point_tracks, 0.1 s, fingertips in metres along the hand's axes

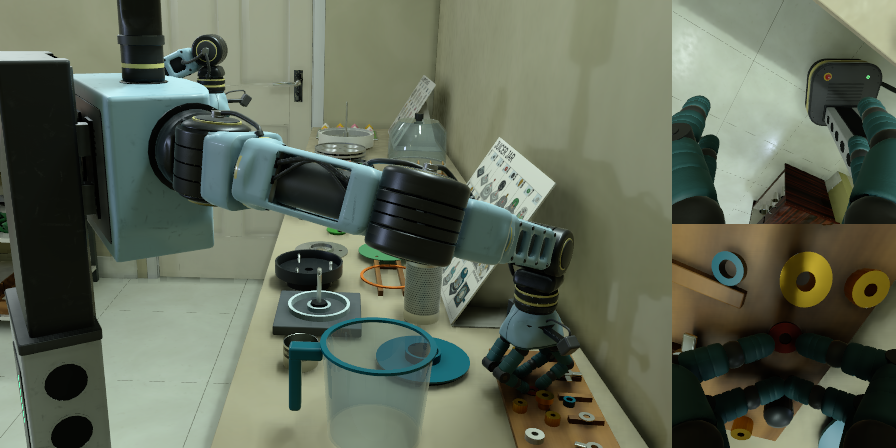R 277 243 968, -2 95 31, -94 8 -33, 13, tips 19 -14 109, 19 15 109, -19 7 108, -19 -6 108. L -272 -159 1462, -2 95 31, 50 27 -82, 112, tips 19 66 131, 19 -66 131, -19 -66 131, -19 66 131. Base. Camera 521, 2 -95 -31
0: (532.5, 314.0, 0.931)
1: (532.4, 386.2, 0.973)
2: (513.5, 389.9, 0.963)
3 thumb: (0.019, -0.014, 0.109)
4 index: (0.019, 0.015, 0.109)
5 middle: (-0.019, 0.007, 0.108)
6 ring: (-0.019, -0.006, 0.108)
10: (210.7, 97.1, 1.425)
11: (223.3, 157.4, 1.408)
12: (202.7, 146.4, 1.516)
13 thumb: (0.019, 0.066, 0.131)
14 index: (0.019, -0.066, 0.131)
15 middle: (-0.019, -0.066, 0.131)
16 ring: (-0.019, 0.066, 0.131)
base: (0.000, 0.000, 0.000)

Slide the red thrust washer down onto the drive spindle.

0: (533.4, 310.1, 0.928)
1: (529.4, 383.4, 0.969)
2: (517.9, 385.6, 0.962)
3 thumb: (0.019, -0.011, 0.108)
4 index: (0.019, 0.010, 0.107)
5 middle: (-0.019, 0.004, 0.106)
6 ring: (-0.019, -0.003, 0.106)
10: (210.7, 97.1, 1.425)
11: (223.4, 157.4, 1.408)
12: (202.8, 146.4, 1.516)
